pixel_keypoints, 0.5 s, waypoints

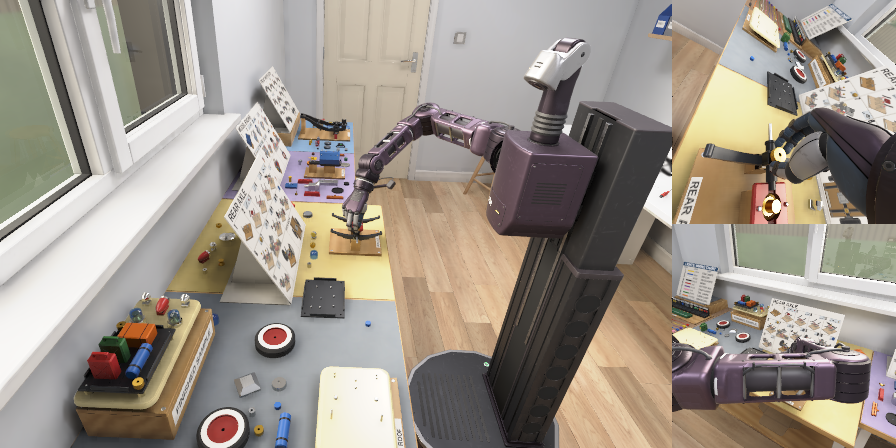R 65 10 1259, -3 87 50, -52 41 -75, 17, tips 11 23 104, 20 53 104, 5 53 104, -8 33 49, -18 34 44. Base. Camera 734, 3 -86 -50

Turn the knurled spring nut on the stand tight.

R522452499520498505519509495t500499500i500503501m500504501r500500503l500500501 B500500500
